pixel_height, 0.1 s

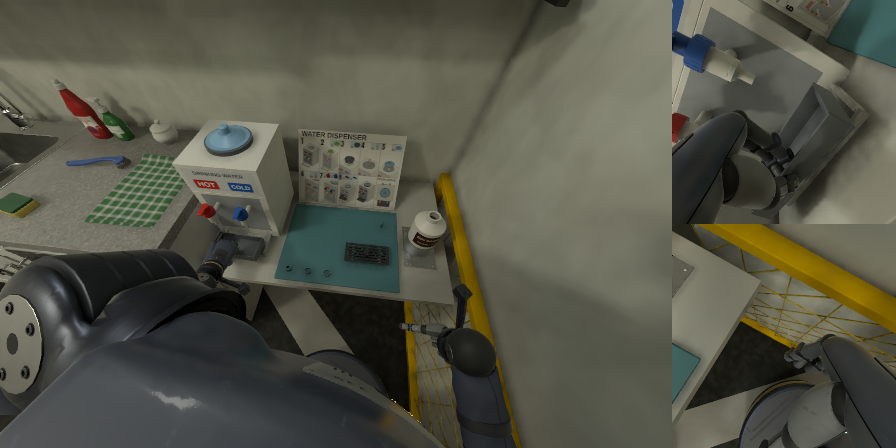R 222 643 122, -49 81 32, 85 53 -4, 96, tips 15 -12 123, 21 106 124, 4 106 125, -13 107 122, -28 104 102. L -362 698 373, -30 87 39, -24 32 -92, 0, tips 15 -41 124, 23 -53 125, 6 -54 126, -10 -42 56, -22 -42 51. Base. Head 28 54. Camera 763, 0 81 59, 100 0 0

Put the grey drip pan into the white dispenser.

R420329121 L232252063502499500500t503479491i497511495m499512493r500500500l501501501 B500500500 E500500
